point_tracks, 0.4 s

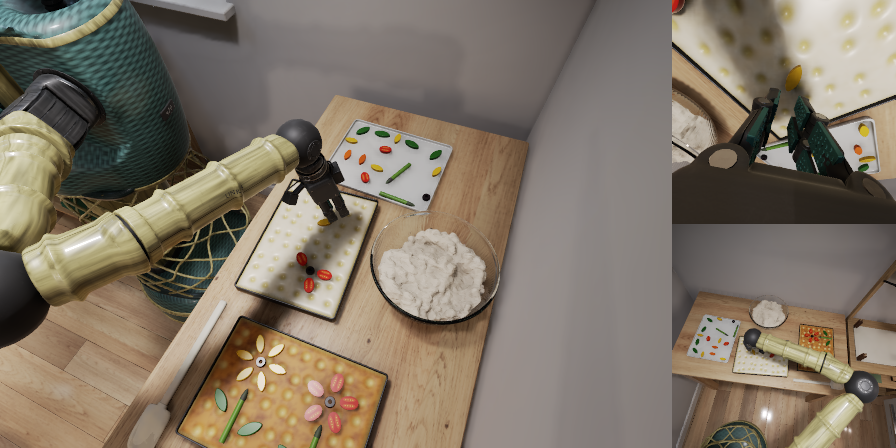R -3 -37 900, 29 48 83, -31 -78 55, 22. Camera 802, -4 -56 -83
0: (317.0, 177.3, 0.800)
1: (336.7, 214.0, 0.889)
2: (331.2, 200.3, 0.912)

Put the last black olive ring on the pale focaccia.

0: (343.3, 171.1, 0.800)
1: (358.7, 204.4, 0.897)
2: (345.9, 194.6, 0.915)
